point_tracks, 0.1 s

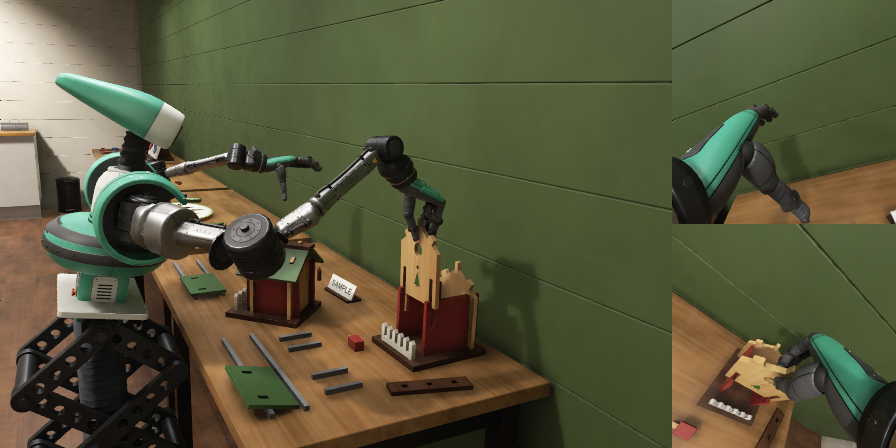R 185 23 1254, 0 97 23, 90 -11 43, 5, tips 15 37 124, 23 56 126, 6 56 125, -11 43 56, -22 42 51. L -100 -122 1782, 62 76 16, -68 64 -36, 96, tips 15 30 113, 21 -122 113, 4 -124 114, -13 -124 110, -29 -119 90. Base. Camera 576, 2 -97 -23
0: (421.2, 179.1, 1.226)
1: (414.8, 234.1, 1.249)
2: (424.2, 232.8, 1.260)
3: (0.015, 0.037, 0.124)
4: (0.023, 0.056, 0.126)
5: (0.006, 0.056, 0.125)
6: (-0.011, 0.043, 0.056)
7: (-0.022, 0.042, 0.051)
10: (278.0, 153.5, 1.762)
11: (289.5, 195.3, 1.761)
12: (315.8, 172.4, 1.803)
13: (0.015, 0.030, 0.113)
14: (0.021, -0.122, 0.113)
15: (0.004, -0.124, 0.114)
16: (-0.013, -0.124, 0.110)
17: (-0.029, -0.119, 0.090)
base: (0.000, 0.000, 0.000)

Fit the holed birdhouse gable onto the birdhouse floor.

0: (420.7, 189.5, 1.231)
1: (415.2, 244.0, 1.254)
2: (422.8, 242.9, 1.263)
3: (0.019, 0.056, 0.117)
4: (0.022, 0.045, 0.122)
5: (0.005, 0.048, 0.121)
6: (-0.011, 0.044, 0.056)
7: (-0.021, 0.041, 0.052)
10: (277.9, 153.4, 1.762)
11: (289.5, 195.2, 1.761)
12: (315.7, 172.4, 1.803)
13: (0.015, 0.030, 0.112)
17: (-0.029, -0.120, 0.090)
